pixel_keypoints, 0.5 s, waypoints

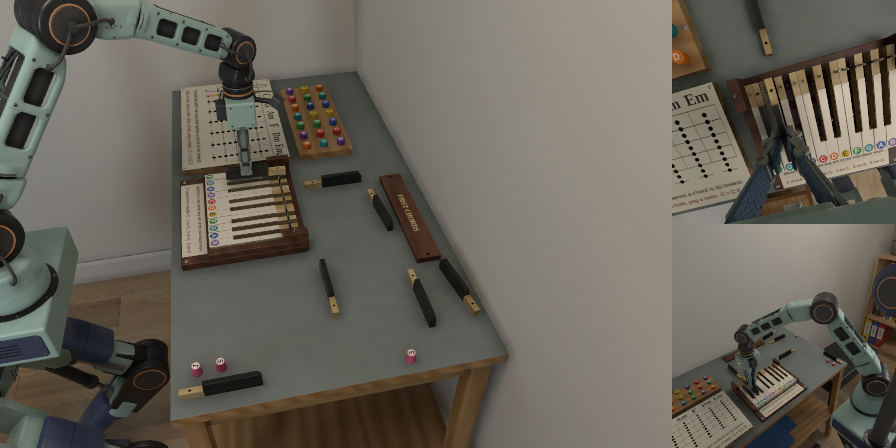R -209 -137 1306, -2 76 65, 21 64 -74, 11. Base. Camera 839, -1 -75 -66

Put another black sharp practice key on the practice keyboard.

R405350507409414504410421510 B500500500
